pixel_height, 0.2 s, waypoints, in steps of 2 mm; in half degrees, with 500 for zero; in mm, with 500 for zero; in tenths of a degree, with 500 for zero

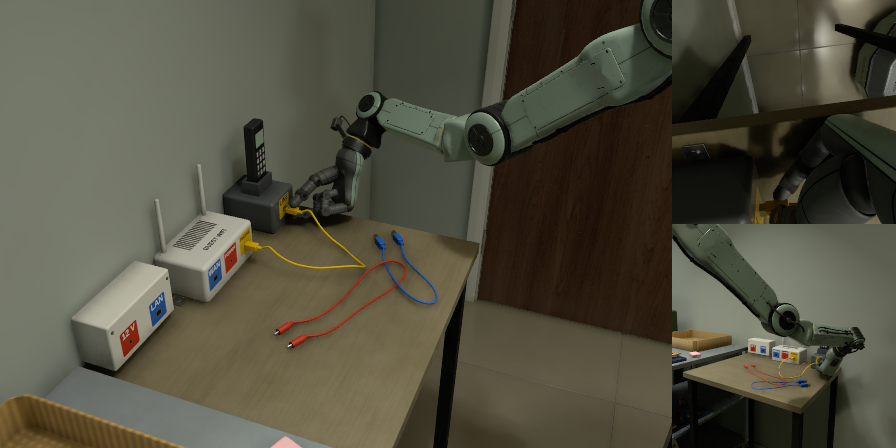R -80 786 1314, -86 19 -48, 31 93 -19, 0, tips 16 45 148, 21 69 151, 8 54 76, -13 51 67. Base. Camera 1608, 0 53 85, 100 0 0

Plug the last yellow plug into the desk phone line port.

R294206411500500500501t511536483i508460479m500500500r500500501 B500500500
